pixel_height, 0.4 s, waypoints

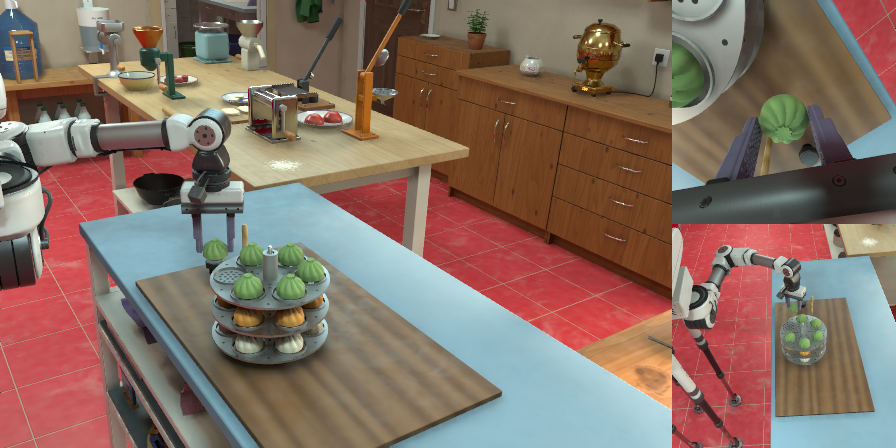R -209 563 1171, 1 100 0, -100 1 -9, 47. Base. Camera 706, 1 40 92, 100 -4 0

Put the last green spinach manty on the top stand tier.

R217237199499464500497 B500500500
